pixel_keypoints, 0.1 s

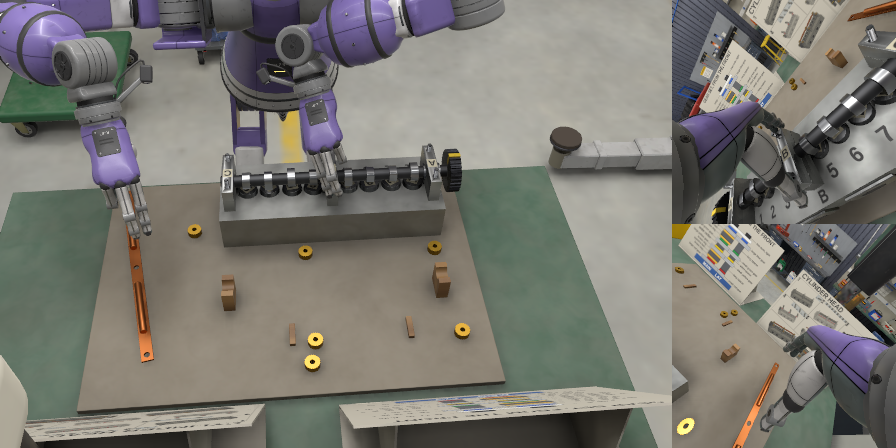R -315 -33 1060, -1 65 76, 33 72 -62, 96, tips 15 -12 123, 24 106 124, 6 107 125, -10 40 66. L -10 -102 1225, 29 60 74, -8 -76 65, 96, tips 15 12 123, 23 -105 124, 7 -106 126, -11 -42 61. Base. Camera 1001, 1 -65 -76

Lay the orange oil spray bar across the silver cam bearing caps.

Rt500500500i500500500m500499500r500501499 L473344500t500500500i501500500m500500500r501501505 B500500500
